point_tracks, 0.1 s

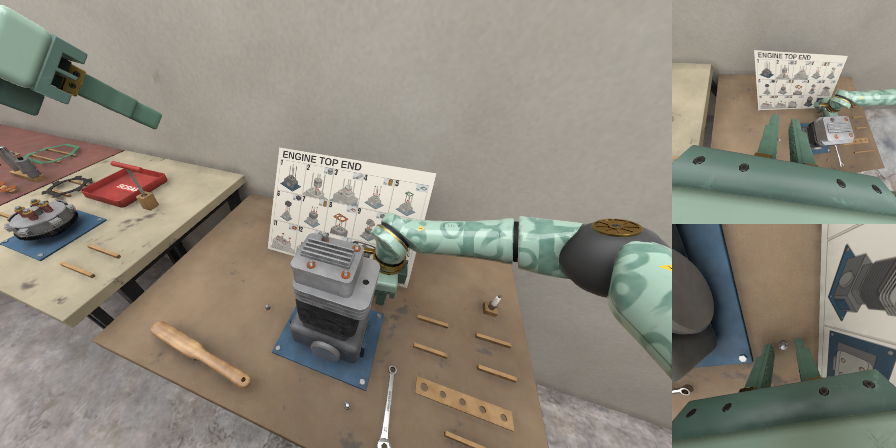R 114 176 634, 0 74 68, 21 -66 72, 29. L -233 -132 302, 41 15 90, 82 38 -43, 15. Base. Head 0 41. Camera 567, 0 -75 -66
0: (386.7, 262.9, 0.553)
1: (379.1, 301.3, 0.617)
2: (380.7, 284.6, 0.652)
10: (-30.3, 29.3, 0.194)
11: (148.6, 116.2, 0.294)
12: (134.4, 110.7, 0.309)
base: (0.000, 0.000, 0.000)
head: (0.001, 0.722)

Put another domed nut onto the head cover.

0: (386.5, 263.5, 0.555)
1: (378.9, 301.7, 0.619)
2: (380.5, 285.0, 0.654)
10: (-30.0, 29.1, 0.193)
11: (148.8, 116.2, 0.294)
12: (134.6, 110.6, 0.309)
